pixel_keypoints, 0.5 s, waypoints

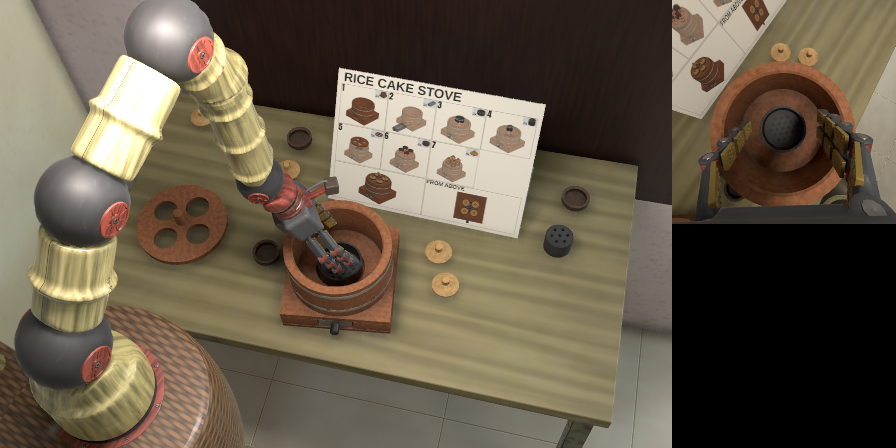R 3 36 1667, 47 40 78, 29 77 -57, 96. Base. Camera 2368, -8 -53 -85

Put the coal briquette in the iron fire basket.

R500462481524474478539531484 B500500500
